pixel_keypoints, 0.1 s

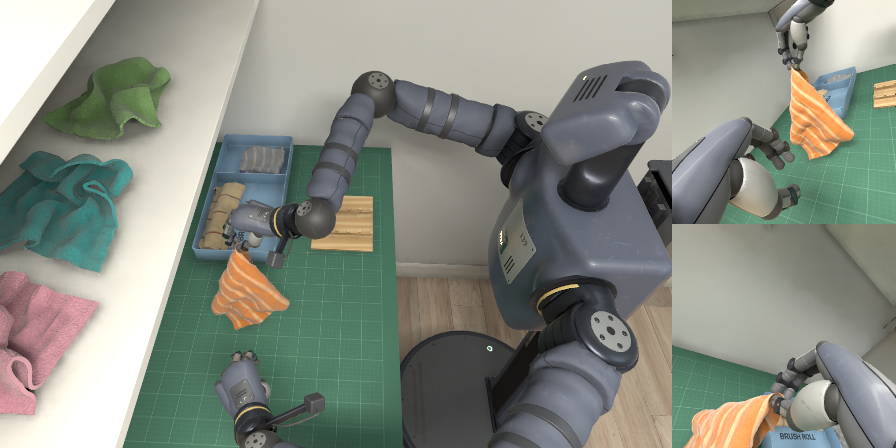R -202 42 984, -37 50 78, -84 -54 -4, 0, tips 17 42 123, 23 56 125, 7 54 125, -10 43 56, -22 42 51. L -149 282 896, 1 20 98, 55 82 -17, 24, tips 14 -27 124, 24 -66 125, 7 -66 125, -10 -40 66, -22 -40 59. Base. Camera 1840, 0 -63 -78

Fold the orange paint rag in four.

R415485500407535500397525499t500508497i499495498m500496498r500500500l500500500 L409735499427740499413706500t500499500i500500500m500500500l500500499 B500500500
